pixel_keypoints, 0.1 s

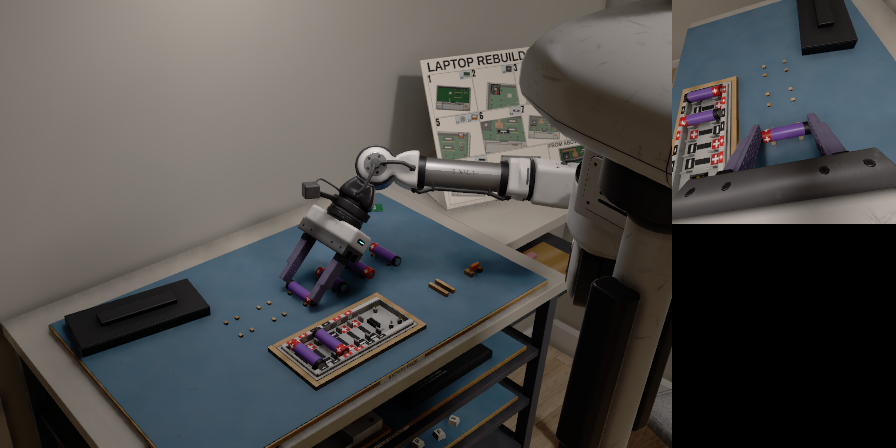R -55 97 1230, -54 84 -4, -65 -38 66, 64. Camera 732, 1 -87 -50

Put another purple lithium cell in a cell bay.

R506486494481594497451565492
